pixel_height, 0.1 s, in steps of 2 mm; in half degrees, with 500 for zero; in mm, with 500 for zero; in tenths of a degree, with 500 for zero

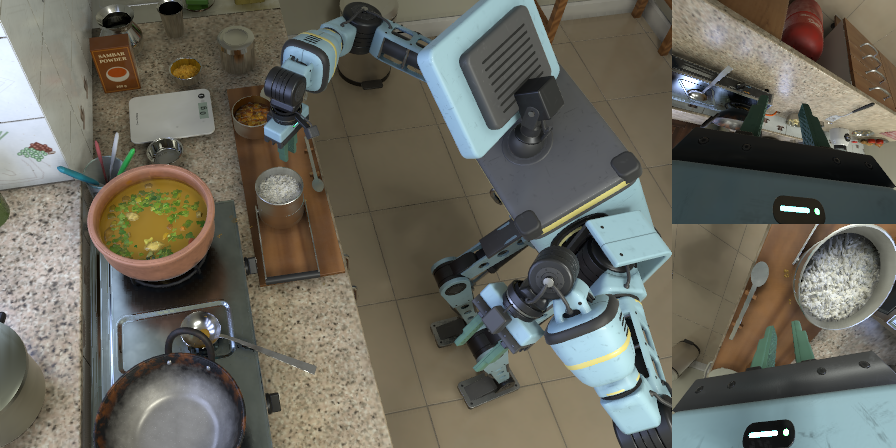R -80 1213 1044, 0 100 -1, -54 -1 -84, 22. L 265 1068 475, -49 82 -29, 50 0 -86, 44. Base. Camera 2157, 2 82 57, 100 -3 0

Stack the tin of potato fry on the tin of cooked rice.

R281134468500500500502 L471351545500500500500 B500500500
